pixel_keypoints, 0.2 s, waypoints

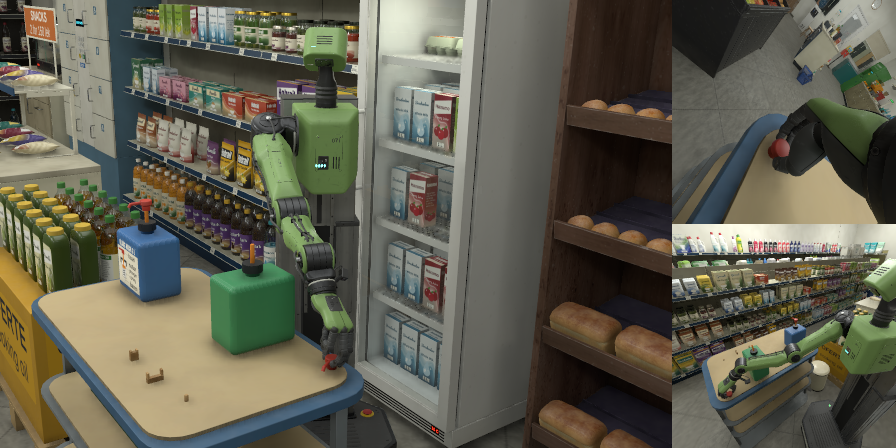R -9 292 1665, -19 97 18, 55 26 -79, 24, tips 14 27 124, 24 66 126, 7 65 125, -10 40 63. Base. Camera 801, 2 -96 -29

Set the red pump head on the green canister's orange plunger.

R505616498492690495499698502t502522494i498488497m499491496r500500498 B500500500
